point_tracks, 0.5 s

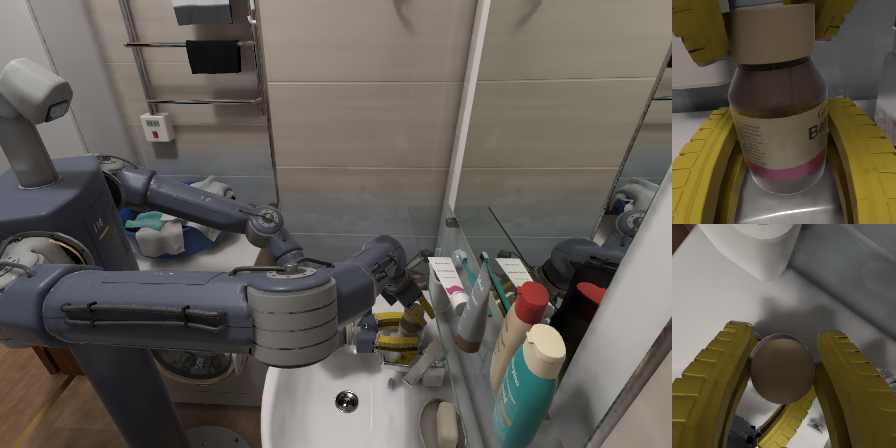R 208 216 875, 48 60 63, 44 46 -77, 47. L 206 286 910, 100 0 -1, -1 51 -86, 60. Camera 1642, -1 -86 -52
0: (400.3, 285.4, 0.799)
1: (409.5, 300.2, 0.901)
2: (426.0, 317.5, 0.849)
10: (367.6, 332.0, 0.911)
11: (416.3, 344.4, 0.876)
12: (410.7, 320.5, 0.944)

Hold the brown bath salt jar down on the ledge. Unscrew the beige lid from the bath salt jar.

0: (401.3, 284.5, 0.795)
1: (410.7, 300.0, 0.895)
2: (425.6, 314.6, 0.852)
10: (367.5, 332.4, 0.912)
11: (415.5, 342.3, 0.883)
12: (411.0, 323.3, 0.938)
